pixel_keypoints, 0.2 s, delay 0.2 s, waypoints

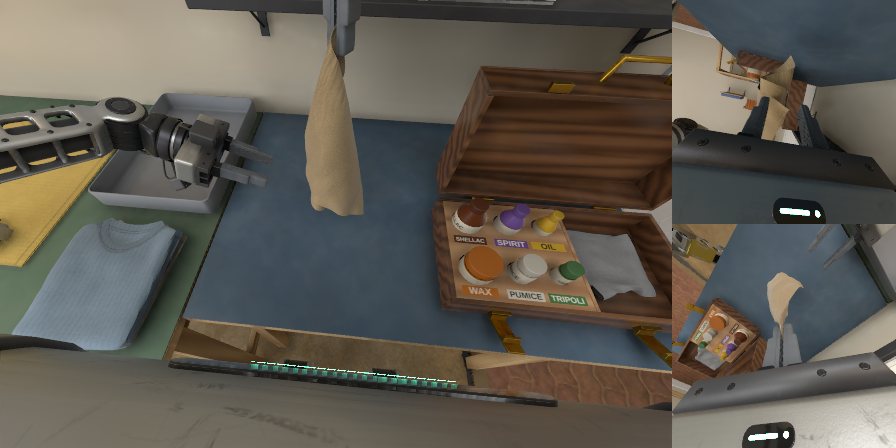R 5 -197 276, -1 53 85, -77 -54 33, 2. L -127 -96 454, 92 26 29, 7 -84 54, 41. Base. Head 5 58. Camera 485, 0 -53 -85

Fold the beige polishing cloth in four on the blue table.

R508066495512222505497218491 L353379496431399500423436499 B500500500
